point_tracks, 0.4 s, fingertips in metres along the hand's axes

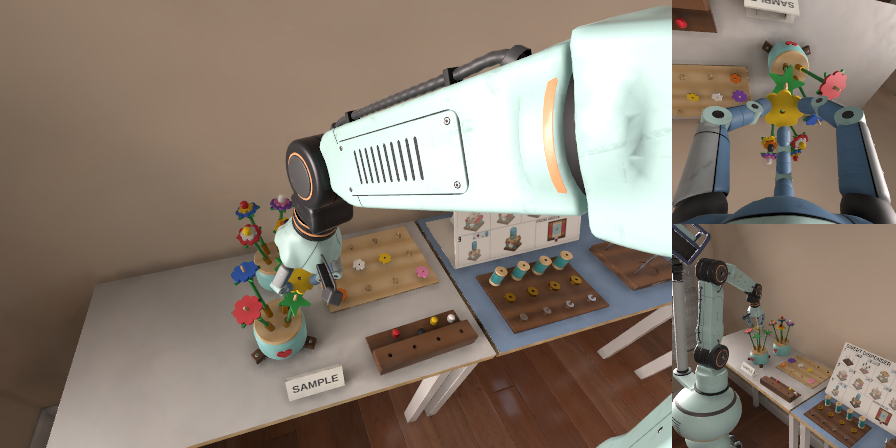R -61 85 532, -22 58 79, -96 -25 -9, 37, tips 0 -25 146, 23 13 146, -24 13 146. Base. Head -16 46. Camera 1533, 0 -70 -72
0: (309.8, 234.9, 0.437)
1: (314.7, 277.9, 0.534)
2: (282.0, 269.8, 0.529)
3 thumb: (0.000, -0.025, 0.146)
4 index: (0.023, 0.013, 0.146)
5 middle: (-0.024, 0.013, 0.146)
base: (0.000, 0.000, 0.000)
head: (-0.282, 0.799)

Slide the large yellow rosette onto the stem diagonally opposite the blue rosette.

0: (308.3, 236.2, 0.439)
1: (308.9, 278.0, 0.535)
2: (284.7, 272.0, 0.532)
3 thumb: (0.000, -0.016, 0.143)
4 index: (0.010, 0.006, 0.141)
5 middle: (-0.009, 0.005, 0.140)
head: (-0.282, 0.797)
